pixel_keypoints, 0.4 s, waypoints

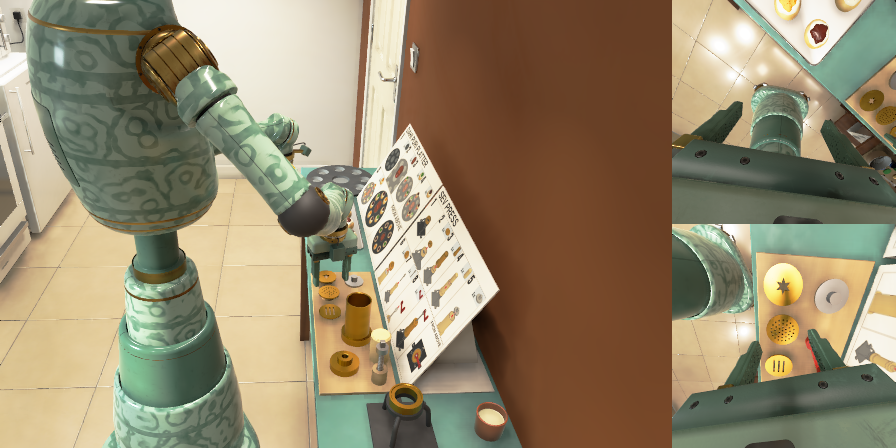R -13 131 1388, -4 86 50, 93 -15 33, 65. L -148 -55 1539, -4 86 51, 51 45 -73, 110. Base. Camera 881, 4 -86 -51

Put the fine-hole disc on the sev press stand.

R495534514476600513508590514 L444408500 B500500500
